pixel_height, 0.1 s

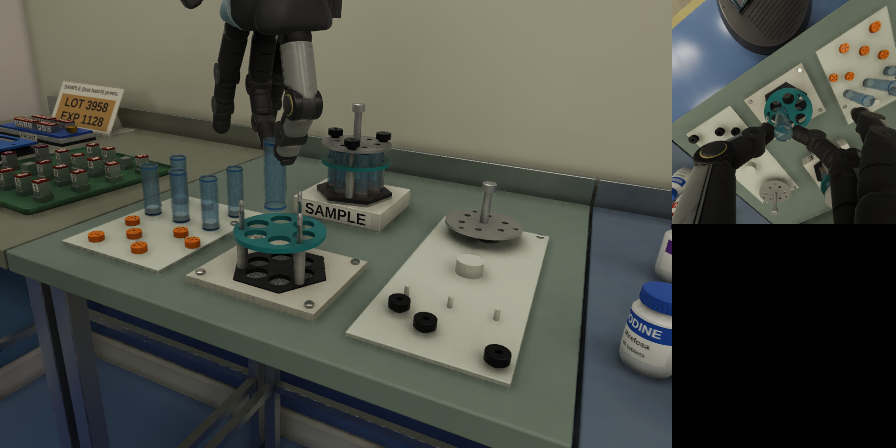R -58 119 538, -3 100 5, -49 -5 87, 19, tips 0 -23 175, 30 96 176, 0 19 177, -30 101 174. Camera 295, 2 37 93, 100 -4 0

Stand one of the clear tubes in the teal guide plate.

R281159153499500500486t500510496i500500500m500484494r500500500
